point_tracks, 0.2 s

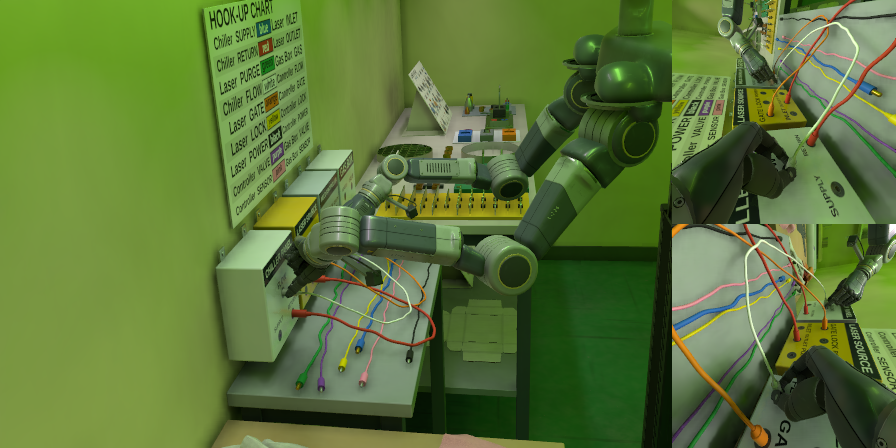R -3 59 1717, -63 68 38, -19 35 -92, 0, tips 20 38 123, 16 58 126, 7 45 63, -10 43 56, -22 42 51. L -85 123 1363, -61 68 40, -21 35 -91, 0, tips 19 -37 123, 16 -58 125, 6 -45 63, -10 -43 56, -22 -42 51. Base. Camera 730, -8 -94 -34
0: (366.0, 213.3, 1.671)
1: (334.5, 245.9, 1.726)
2: (332.9, 249.1, 1.708)
3: (0.020, 0.038, 0.123)
4: (0.016, 0.058, 0.126)
5: (0.007, 0.045, 0.063)
6: (-0.010, 0.043, 0.056)
7: (-0.022, 0.042, 0.051)
10: (328.6, 245.3, 1.315)
11: (288.7, 289.8, 1.354)
12: (291.6, 285.2, 1.372)
13: (0.019, -0.037, 0.123)
14: (0.016, -0.058, 0.125)
15: (0.006, -0.045, 0.063)
16: (-0.010, -0.043, 0.056)
17: (-0.022, -0.042, 0.051)
base: (0.000, 0.000, 0.000)

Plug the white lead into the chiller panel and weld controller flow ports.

0: (363.4, 215.1, 1.676)
1: (332.0, 247.2, 1.732)
2: (330.3, 250.4, 1.714)
3: (0.020, 0.067, 0.109)
4: (0.022, 0.027, 0.109)
6: (-0.011, 0.043, 0.056)
7: (-0.021, 0.041, 0.051)
10: (325.8, 247.6, 1.318)
11: (285.8, 292.0, 1.356)
12: (288.6, 287.3, 1.374)
13: (0.020, -0.066, 0.110)
14: (0.022, -0.026, 0.109)
17: (-0.021, -0.042, 0.051)
